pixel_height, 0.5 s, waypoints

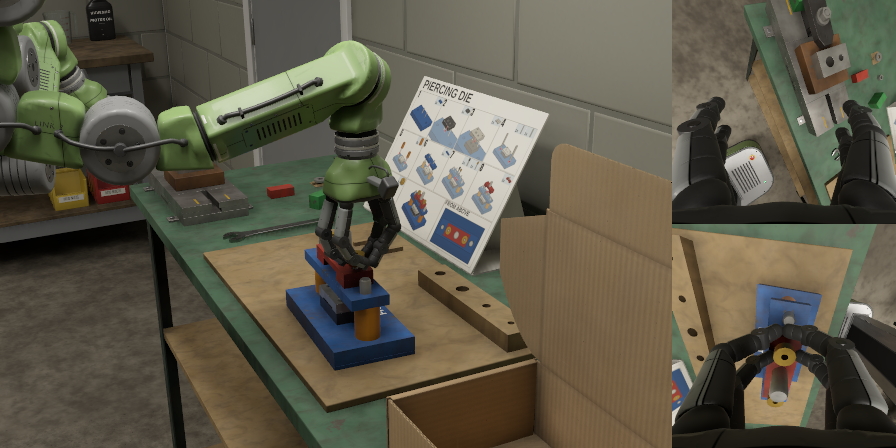R 16 467 1159, 0 100 0, -87 1 -50, 0, tips 18 -8 143, 18 6 142, -18 19 146, -18 -18 146. L -479 451 1803, 32 87 37, 94 -34 -1, 126, tips 18 74 147, 18 -74 147, -18 -74 147, -18 74 147. Base. Camera 616, -1 34 94, 100 4 0

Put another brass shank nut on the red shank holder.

R348258148500620500500t500501499i500499500m500485494r500515494 L111141166 B500500500
